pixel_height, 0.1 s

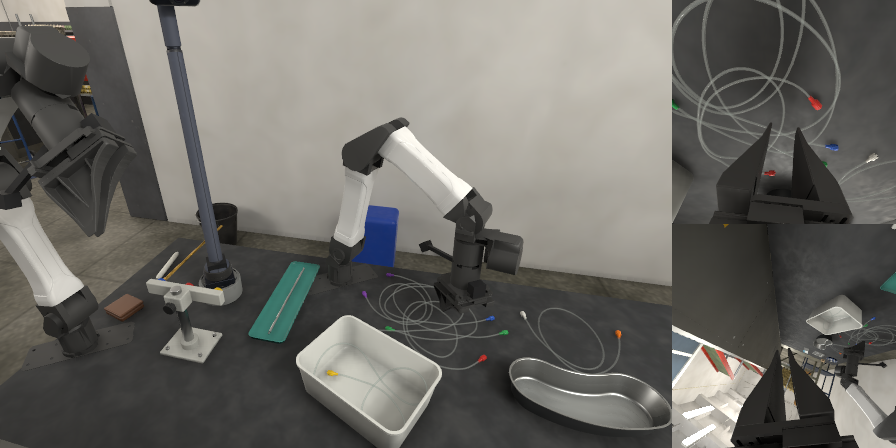R -315 230 406, 60 66 -45, 6 52 85, 11. L 259 565 635, 5 100 -7, 96 -3 29, 31. Camera 602, 0 49 87, 100 0 0

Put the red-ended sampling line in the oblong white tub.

R091226371 L449304036499499499499
